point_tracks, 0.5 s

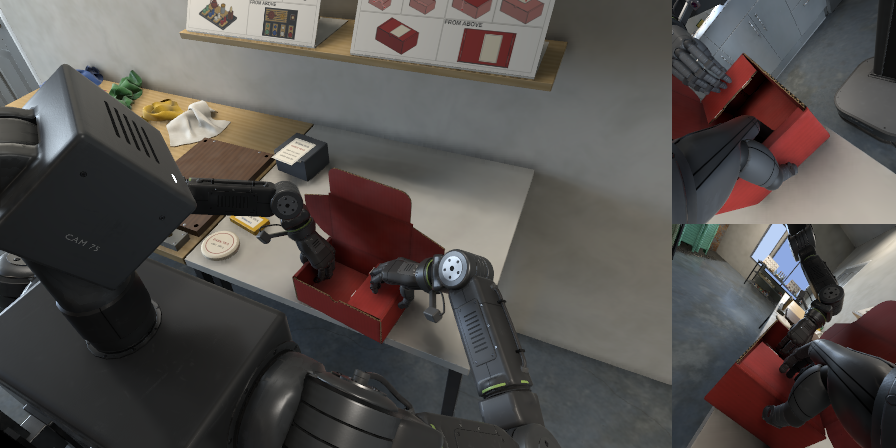R 106 144 910, -13 61 78, -81 -52 26, 46, tips 12 10 104, 18 68 105, 4 69 105, -10 69 102, -23 70 92. L -50 118 1039, -8 63 77, -79 -52 33, 4, tips 14 -32 103, 18 -48 104, 3 -48 104, -10 -47 102, -23 -45 92. Base. Camera 817, -8 -72 -69
0: (402.9, 262.7, 0.816)
1: (402.0, 304.3, 0.901)
2: (374.1, 285.9, 0.919)
3: (0.012, 0.010, 0.104)
4: (0.018, 0.068, 0.105)
5: (0.004, 0.069, 0.105)
6: (-0.010, 0.069, 0.102)
7: (-0.023, 0.070, 0.092)
10: (315.8, 243.4, 0.946)
11: (309.1, 271.6, 1.043)
12: (317.2, 277.4, 1.035)
13: (0.014, -0.032, 0.103)
14: (0.018, -0.048, 0.104)
15: (0.003, -0.048, 0.104)
16: (-0.010, -0.047, 0.102)
17: (-0.023, -0.045, 0.092)
base: (0.000, 0.000, 0.000)

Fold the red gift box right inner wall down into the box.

0: (394.4, 266.9, 0.843)
1: (403.8, 310.6, 0.916)
2: (378.8, 297.8, 0.940)
3: (0.014, 0.014, 0.104)
4: (0.018, 0.065, 0.106)
5: (0.003, 0.067, 0.105)
6: (-0.010, 0.062, 0.102)
7: (-0.023, 0.063, 0.092)
10: (316.3, 245.9, 0.952)
11: (309.3, 273.9, 1.048)
12: (316.1, 278.9, 1.042)
13: (0.016, -0.058, 0.090)
14: (0.017, -0.034, 0.098)
15: (0.004, -0.041, 0.101)
16: (-0.010, -0.042, 0.101)
17: (-0.022, -0.046, 0.091)
